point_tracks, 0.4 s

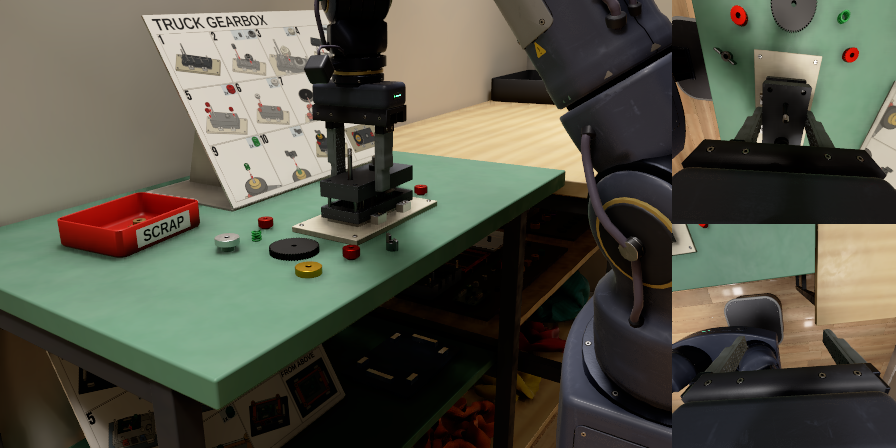R 384 -258 911, 3 95 31, 62 -26 74, 110. L 31 -59 844, 3 95 31, -80 -16 58, 57. Camera 263, -3 -95 -31
0: (622.2, -58.5, 0.874)
1: (598.1, 38.0, 0.863)
2: (627.2, 33.5, 0.959)
10: (357.0, 81.4, 0.807)
11: (334.8, 173.3, 0.866)
12: (384.6, 180.6, 0.822)

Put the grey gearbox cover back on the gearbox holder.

0: (622.3, -58.5, 0.874)
1: (598.0, 38.1, 0.863)
2: (627.2, 33.5, 0.959)
10: (357.5, 88.7, 0.809)
11: (338.6, 180.3, 0.865)
12: (381.3, 187.0, 0.827)
